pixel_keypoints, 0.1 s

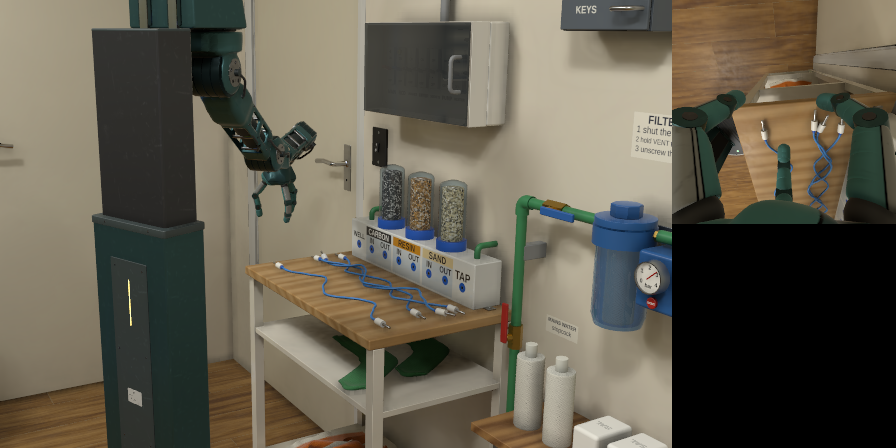R -165 -34 2456, 0 94 33, 100 2 -8, 91, tips 0 -58 153, 44 26 153, -44 26 153. Base. Camera 662, 0 -97 -23

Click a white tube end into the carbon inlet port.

R460434491447490496477494488t500508500i490494500m510494500 B500500500
